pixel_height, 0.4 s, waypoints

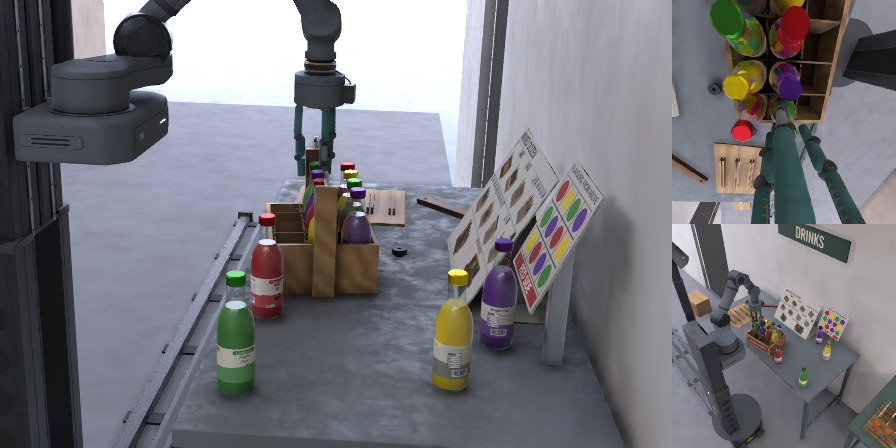R -24 487 1829, -1 100 0, -64 0 -77, 49. Base. Camera 660, 1 31 95, 100 -3 0

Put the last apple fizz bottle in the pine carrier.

R316143229500500500501 B500500500
